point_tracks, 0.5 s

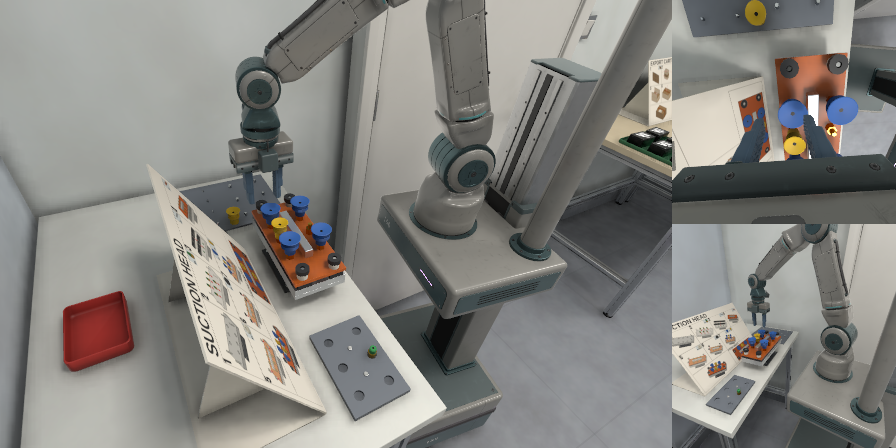R -147 -61 773, -7 77 63, 87 -25 41, 45. Base. Camera 621, 7 -77 -63
0: (259.9, 139.1, 0.697)
1: (247.4, 196.5, 0.759)
2: (277.9, 189.4, 0.786)
base: (0.000, 0.000, 0.000)

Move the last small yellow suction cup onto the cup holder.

0: (276.9, 153.5, 0.671)
1: (262.7, 211.8, 0.733)
2: (293.7, 203.9, 0.760)
